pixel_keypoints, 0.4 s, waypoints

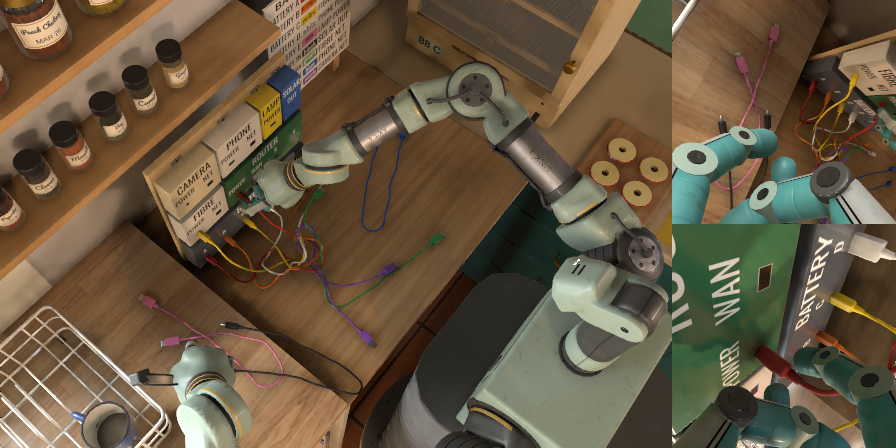R -173 -50 1325, -66 25 71, 42 91 6, 24, tips 0 28 101, 15 7 149, -15 3 144. L -224 204 1050, -30 -18 94, -32 -91 -27, 20, tips 0 -28 100, 12 -7 146, -11 -7 146. Base. Camera 1333, 2 -45 -89

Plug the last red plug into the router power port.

R449435502410449502418474501t500500500i497499498m501502502 L368732500354670500366705501t500499501i501499499m500500500 B500500500
